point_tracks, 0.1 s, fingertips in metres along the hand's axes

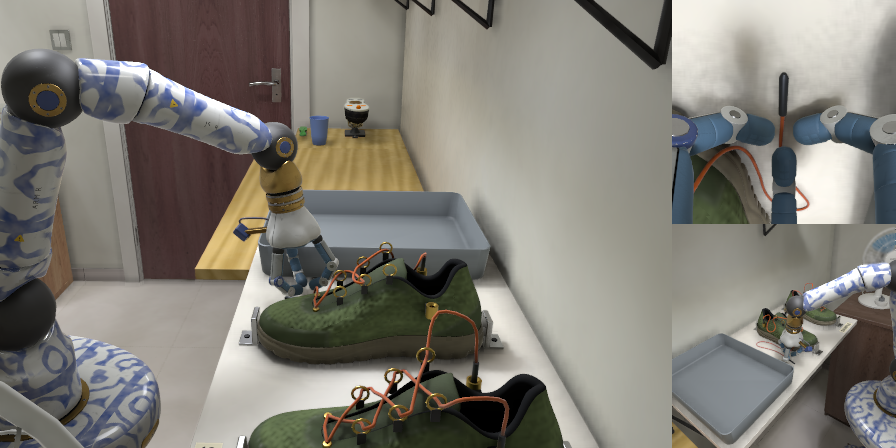R -52 112 980, 18 93 32, 66 -36 66, 16, tips 0 -16 132, 14 8 133, -14 8 132. Base. Camera 1567, 1 -93 -37
0: (290.2, 223.0, 0.941)
1: (297.3, 293.0, 0.968)
2: (311.9, 283.9, 0.991)
3 thumb: (0.000, -0.016, 0.132)
4 index: (0.014, 0.008, 0.133)
5 middle: (-0.014, 0.008, 0.132)
base: (0.000, 0.000, 0.000)

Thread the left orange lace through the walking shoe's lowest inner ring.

0: (290.4, 228.0, 0.945)
1: (297.3, 297.7, 0.972)
2: (312.1, 288.8, 0.995)
5 middle: (-0.013, 0.008, 0.132)
